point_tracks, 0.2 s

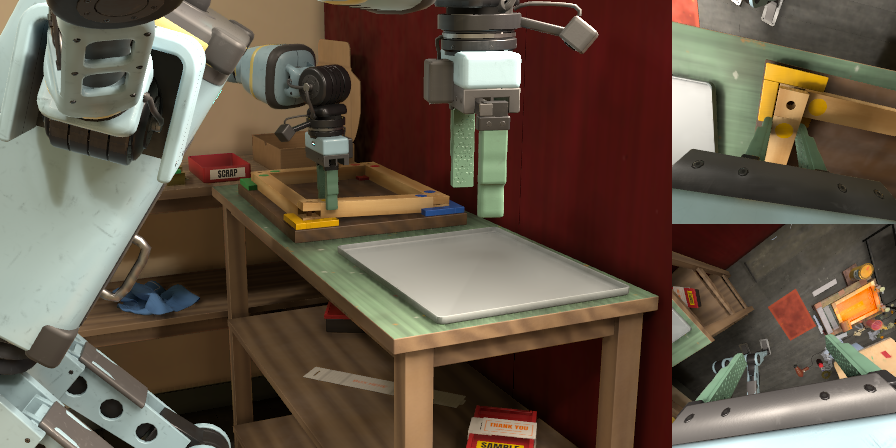R 124 -33 792, 2 97 25, 6 25 -97, 110. L -15 -42 1612, 3 97 25, -32 -23 92, 32. Base. Camera 428, -2 -97 -25
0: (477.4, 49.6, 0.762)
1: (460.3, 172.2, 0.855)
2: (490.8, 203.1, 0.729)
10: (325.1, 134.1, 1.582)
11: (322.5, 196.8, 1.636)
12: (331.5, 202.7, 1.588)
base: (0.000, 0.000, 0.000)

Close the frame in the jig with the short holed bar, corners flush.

0: (477.0, 49.3, 0.762)
1: (459.9, 171.9, 0.855)
2: (490.4, 202.7, 0.730)
10: (324.2, 136.7, 1.584)
11: (324.0, 201.1, 1.623)
12: (327.4, 203.4, 1.605)
